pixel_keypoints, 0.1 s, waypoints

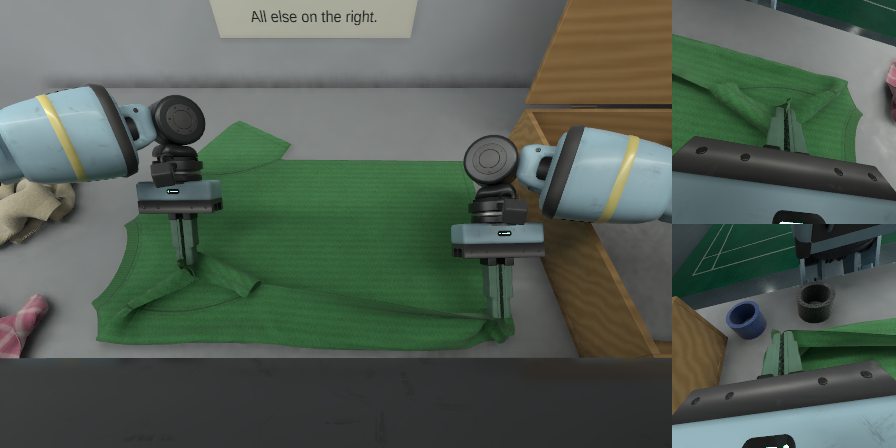R 232 120 442, 2 100 -4, -100 2 -1, 3. L -241 52 502, 1 98 18, -100 1 0, 3. Base. Head 0 57. Camera 507, 0 -54 -84

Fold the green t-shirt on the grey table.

R651490532660610534647610534 L347431521348540520360540520 B500500500 E500499
